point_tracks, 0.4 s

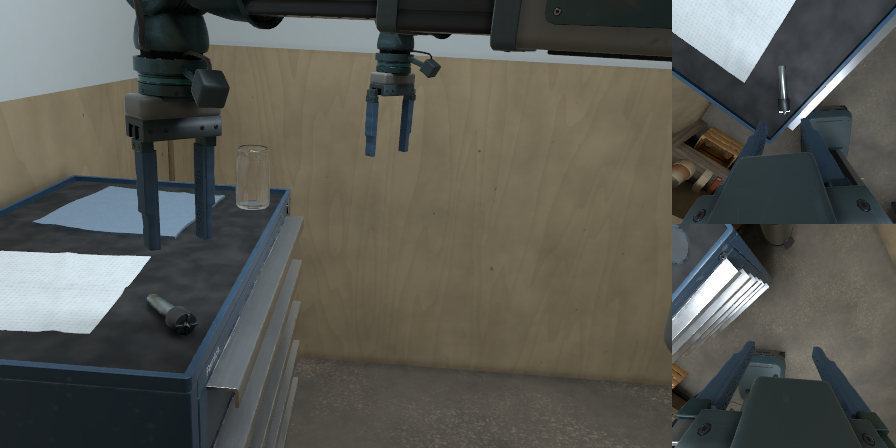R 98 -146 1074, -5 95 32, 75 -18 64, 80. L -161 8 577, -5 95 32, 74 -18 65, 46. Camera 1276, 5 -95 -32
0: (391.5, 81.6, 1.035)
1: (367.8, 148.8, 1.042)
2: (404.1, 144.1, 1.106)
10: (173.4, 112.1, 0.538)
11: (206.4, 224.7, 0.598)
12: (147.0, 236.8, 0.555)

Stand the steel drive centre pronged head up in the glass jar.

0: (389.5, 108.0, 1.051)
1: (366.1, 174.1, 1.057)
2: (402.0, 168.0, 1.121)
10: (175.4, 161.4, 0.553)
11: (207.4, 266.5, 0.613)
12: (149.6, 281.4, 0.570)
